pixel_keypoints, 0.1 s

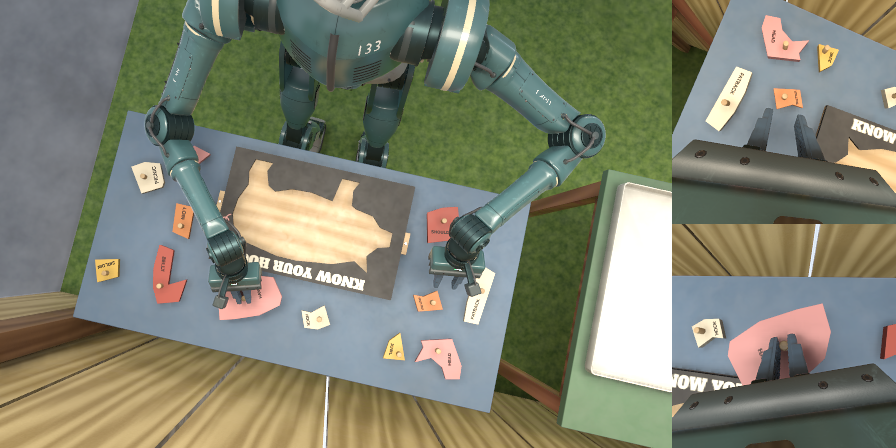R -223 179 1146, 3 62 79, -100 6 -1, 12. L 256 137 1108, -5 56 82, -100 -9 0, 31. Base. Camera 1245, 1 -8 -100

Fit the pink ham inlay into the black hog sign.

R393551498412590498402594498 L633550509604583508625591508 B500500500
